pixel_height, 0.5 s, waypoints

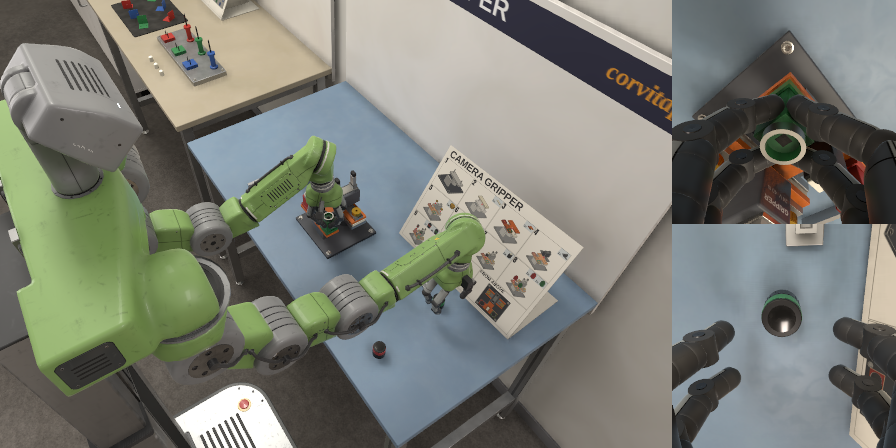R 263 1108 688, 0 100 0, 84 0 54, 64, tips 18 -40 147, 18 40 146, -18 40 147, -18 -40 146. L -33 1056 904, 7 99 9, -99 6 15, 1, tips 19 9 145, 18 -8 146, -18 -10 145, -18 9 146. Base. Camera 1174, -1 77 64, 100 1 0

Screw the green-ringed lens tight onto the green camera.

R445296067500500500501t500500500i500500500m500500500r500500500 L327221106500500500499t498477487i502536475m502533479r502467481 B500500500
